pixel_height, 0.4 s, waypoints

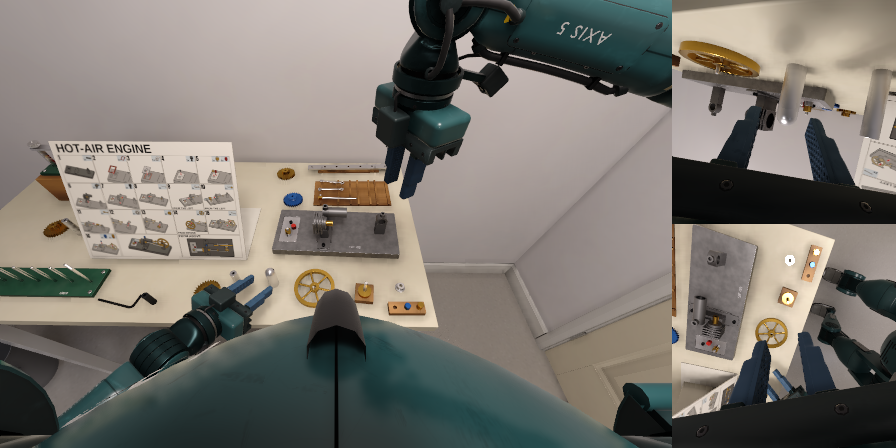R 94 249 289, -1 100 -1, 47 -1 -88, 28. L -173 525 258, 46 44 77, -86 0 52, 44. Base. Head 0 50. Camera 592, 0 77 64, 100 0 0

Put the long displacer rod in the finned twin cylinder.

R399181343500500500500 L269274045500500500500 B500500500
